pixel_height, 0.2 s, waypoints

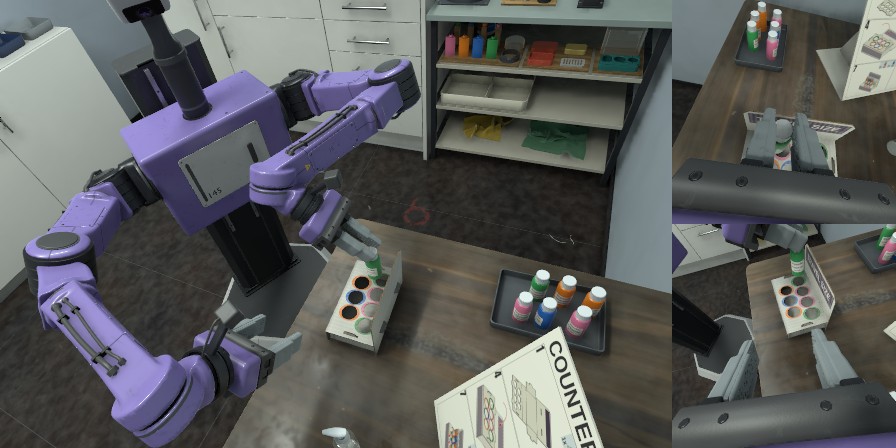R -191 571 297, 39 64 66, 86 0 -51, 60. L -41 601 466, 72 61 -32, -41 1 -91, 21. Base. Camera 777, -13 74 66, 99 17 0

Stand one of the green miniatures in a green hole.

R275333206 L359280165499496500479 B500500500
